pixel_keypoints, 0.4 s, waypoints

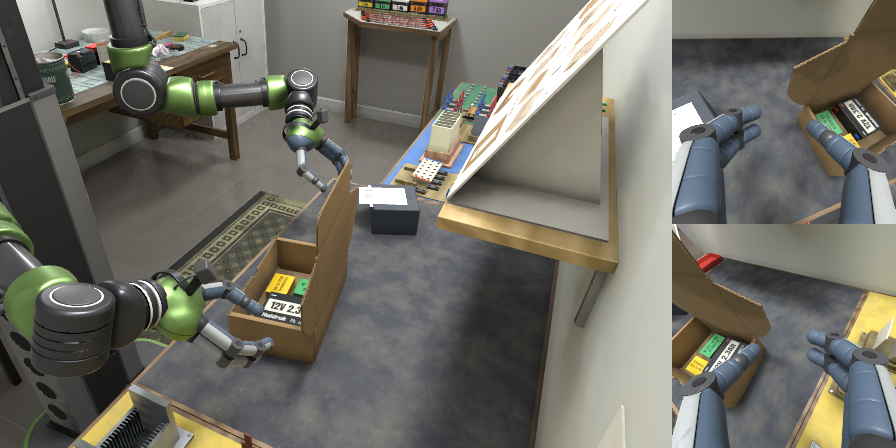R -110 142 669, 78 36 52, 21 62 -75, 49, tips 0 -34 145, 12 33 147, -12 33 146. L -6 -93 1035, 54 83 -13, -69 34 -64, 50, tips 0 34 145, 12 -33 146, -12 -33 147. Base. Camera 691, 3 -82 -57

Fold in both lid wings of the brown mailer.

R376656527446632536466684536t500500500i500500500m500500500 L492387511504457487534444478t500500500i500500500m500500500 B500500500
